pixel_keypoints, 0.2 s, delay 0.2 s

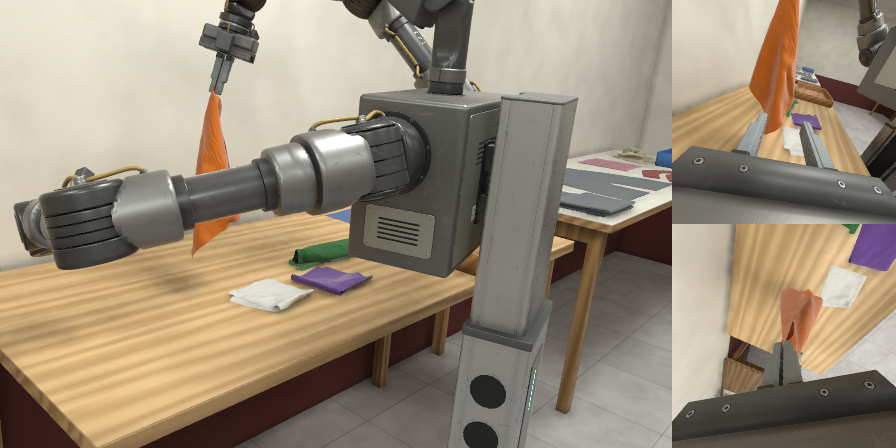R -254 -288 1306, -31 94 15, 94 32 -5, 2. L -354 -16 1176, 56 -13 82, 82 21 -53, 46. Base. Camera 1346, 7 -96 -28

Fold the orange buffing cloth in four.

R396213494373291505385298509 L260498500 B500500500
